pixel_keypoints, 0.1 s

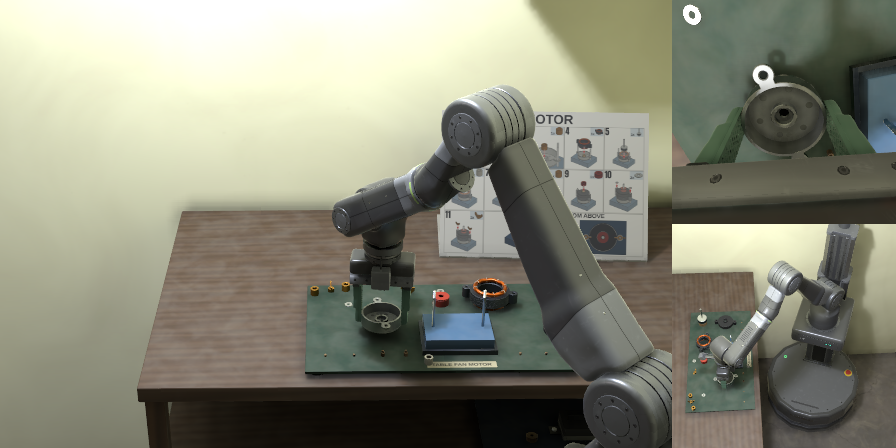R 82 163 2000, 0 89 46, 99 6 -11, 71. Camera 1965, 0 -89 -46

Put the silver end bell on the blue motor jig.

R548523493526606496569618489
